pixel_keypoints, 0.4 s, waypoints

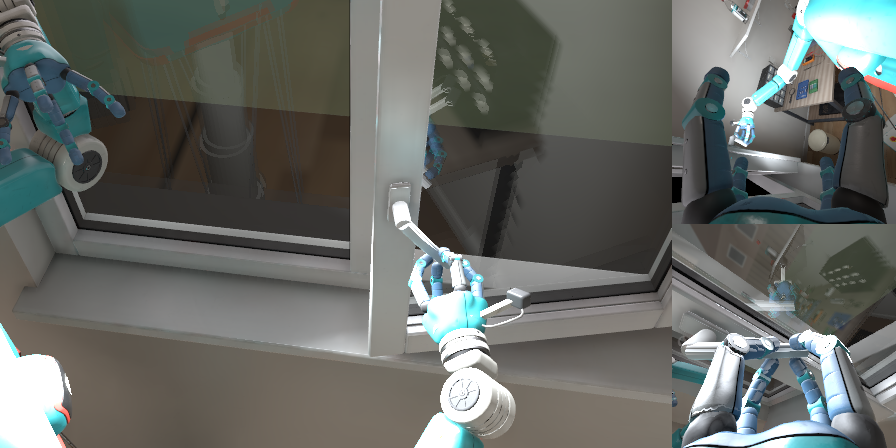R 143 52 1024, -11 -75 65, -15 66 73, 19, tips 0 -15 121, 17 0 123, 0 17 122, -17 0 122. L -341 -114 935, 47 84 -26, -88 42 -22, 126, tips 0 73 123, 73 0 123, 0 -73 123, -73 0 123. Camera 2122, -1 -65 -76

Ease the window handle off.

R631659494612539499609556489t500521486i466500473m500466475r534500475 L192249500
